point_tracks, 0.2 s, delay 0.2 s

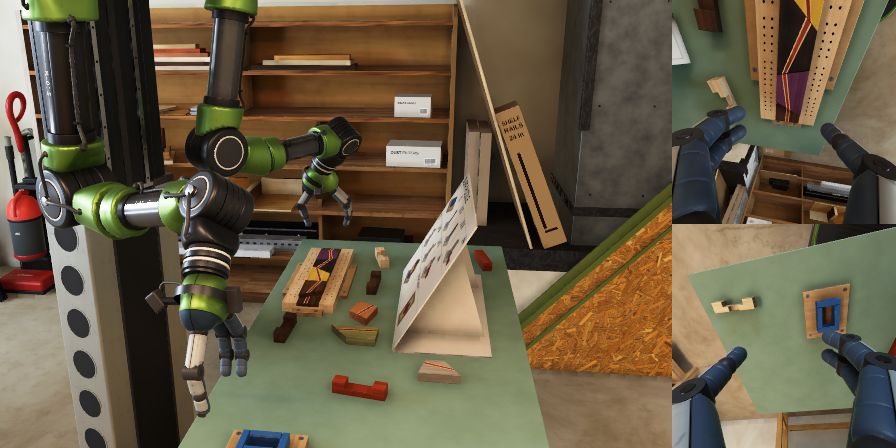R -153 208 880, 9 96 25, 23 -26 94, 83, tips 0 -50 145, 12 49 146, -12 49 147. L -23 -10 1732, 15 87 48, -98 6 19, 82, tips 0 50 145, 12 -49 147, -12 -49 147. Base. Camera 650, -1 -95 -31
0: (204.7, 296.5, 0.850)
1: (201.1, 402.9, 0.832)
2: (232.5, 364.5, 0.928)
3: (0.000, -0.050, 0.145)
4: (0.012, 0.049, 0.146)
5: (-0.012, 0.049, 0.147)
10: (318.7, 177.1, 1.675)
11: (306.7, 220.4, 1.742)
12: (345.7, 217.8, 1.723)
13: (0.000, 0.050, 0.145)
14: (0.012, -0.049, 0.147)
15: (-0.012, -0.049, 0.147)
base: (0.000, 0.000, 0.000)

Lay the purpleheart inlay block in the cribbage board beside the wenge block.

0: (205.1, 296.2, 0.851)
1: (201.5, 402.6, 0.833)
2: (232.9, 364.3, 0.929)
3: (0.000, -0.050, 0.146)
4: (0.012, 0.050, 0.146)
5: (-0.012, 0.050, 0.147)
10: (317.4, 166.7, 1.663)
11: (306.6, 210.0, 1.734)
12: (345.9, 206.5, 1.714)
14: (0.012, -0.050, 0.147)
15: (-0.012, -0.050, 0.146)
